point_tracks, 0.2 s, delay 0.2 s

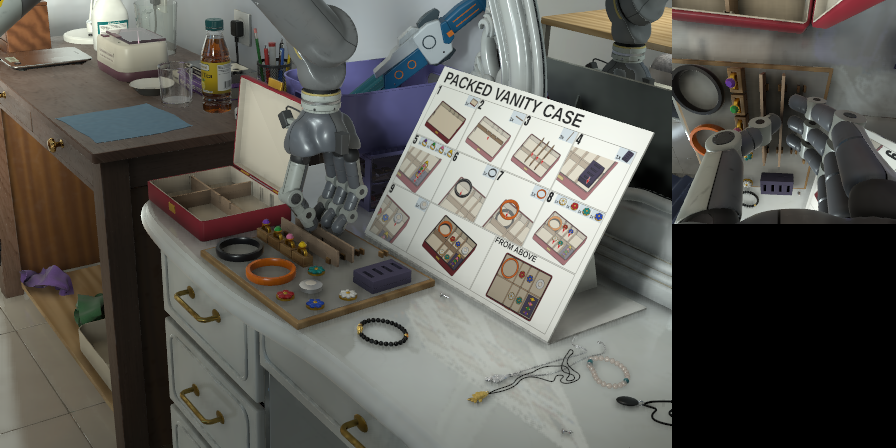R -26 -12 1469, -2 92 38, 82 -20 54, 8, tips 0 -16 176, 30 15 178, 0 15 178, -30 15 178. Camera 613, 2 -92 -39
0: (319.5, 142.3, 1.423)
1: (310.9, 217.0, 1.461)
2: (325.6, 213.4, 1.477)
3: (0.000, -0.016, 0.176)
4: (0.030, 0.015, 0.178)
5: (0.000, 0.015, 0.178)
6: (-0.030, 0.015, 0.178)

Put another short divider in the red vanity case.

0: (319.1, 147.8, 1.426)
1: (310.7, 222.2, 1.464)
2: (325.5, 218.5, 1.480)
3: (0.000, -0.017, 0.176)
